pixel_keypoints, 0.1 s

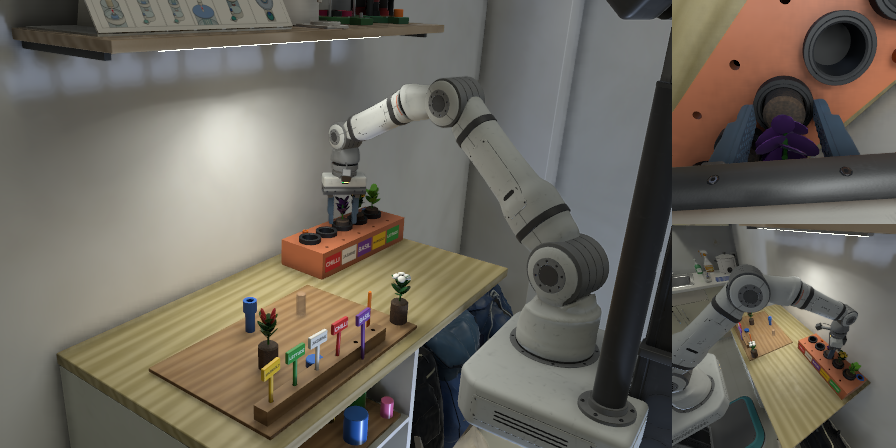R 17 -15 1677, -3 94 35, -99 1 -13, 51. Base. Camera 665, 3 -94 -35

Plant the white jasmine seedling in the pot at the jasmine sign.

R508419497519484498493485498
